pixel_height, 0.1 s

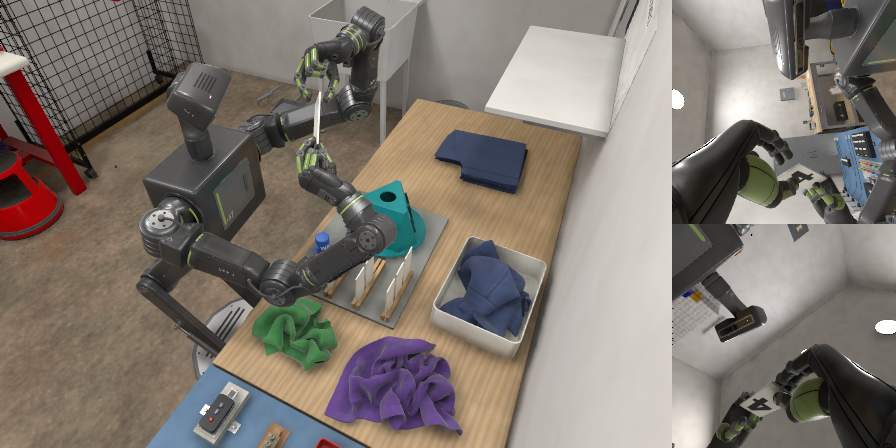R -61 523 760, -6 -45 89, -96 -21 -17, 0, tips 15 41 123, 24 52 125, 6 52 125, -10 43 56, -22 42 51. L -57 471 871, -5 46 -88, 96 25 8, 24, tips 15 -27 125, 23 -66 125, 6 -66 125, -10 -40 66, -21 -39 60. Base. Camera 1020, -3 70 71, 100 4 0

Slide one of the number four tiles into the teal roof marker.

R315145498t505541473i494477487m498478485r500500500l501500501 L316098545500500500499t500500500i500500500m500500500r500500500l500500500 B500500500
